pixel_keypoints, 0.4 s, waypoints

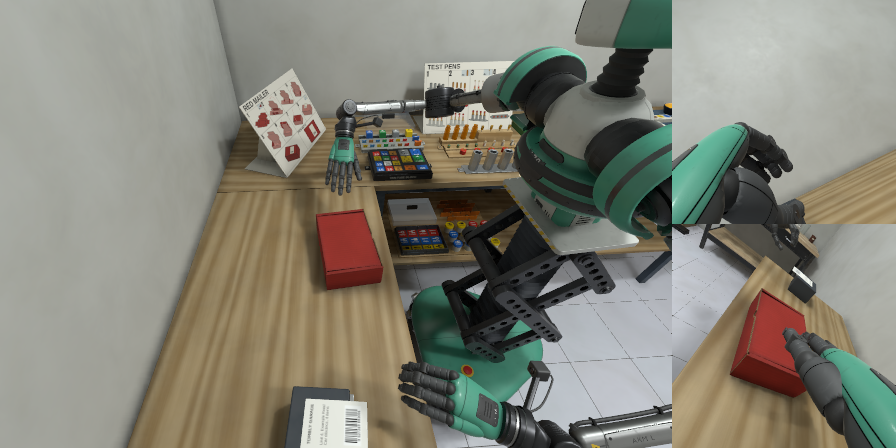R 35 -136 1006, -1 81 58, -11 58 -81, 29, tips 56 104 74, 27 143 97, 4 153 102, -18 145 97, -39 121 88. L 137 268 545, -75 7 66, 54 64 55, 33, tips 15 -22 125, 21 -69 126, 4 -71 126, -12 -70 122, -28 -74 110. Base. Camera 713, -1 -72 -69

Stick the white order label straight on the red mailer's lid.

R511383501510430504509442497t501500500i499500500m501500500r500500500l499502497 L635851475566806473556795473t500498500i500500500m500502500r500501500l500503500 B500500500
